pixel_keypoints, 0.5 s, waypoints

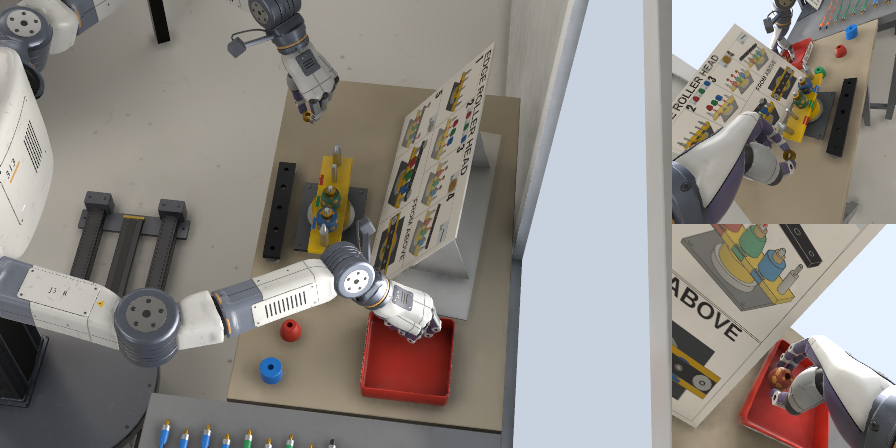R 124 175 1927, 1 54 84, 99 11 -8, 31, tips 15 23 124, 24 69 125, 6 69 125, -10 42 56, -22 42 51. L -50 -204 2066, 1 54 84, -64 -65 42, 6, tips 16 -32 124, 16 -60 125, 7 -45 63, -10 -43 56, -22 -42 51. Base. Camera 1768, -1 -54 -84

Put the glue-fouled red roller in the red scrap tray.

R573613513560660512580664513t501511498i499494498m500494498r500500500l500500500 L470271500468329499475338501t501492498i501508497m500501500r500500500l500500500 B500500500
